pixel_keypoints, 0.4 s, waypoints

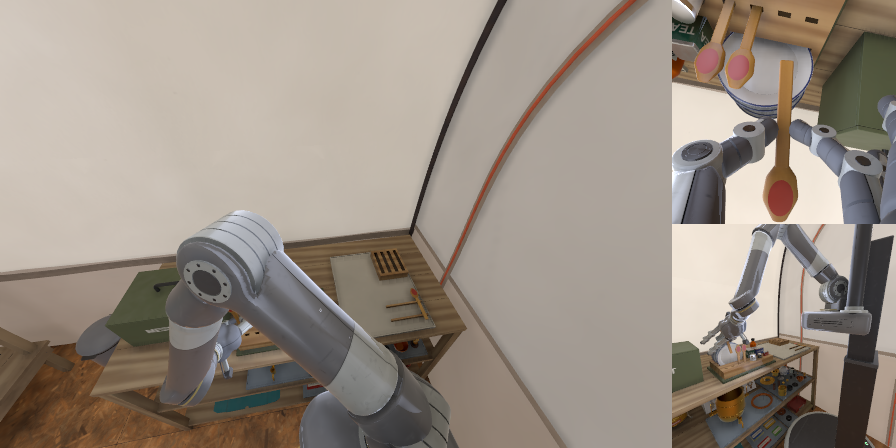R -337 329 761, -7 -2 100, -97 24 -6, 9, tips 0 -17 175, 30 96 176, 0 15 178, -30 100 175. Base. Camera 959, 0 -77 -64

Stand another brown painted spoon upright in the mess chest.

R401688605414649585409651586t500508497i500500500m500486494r500500500 B500500500
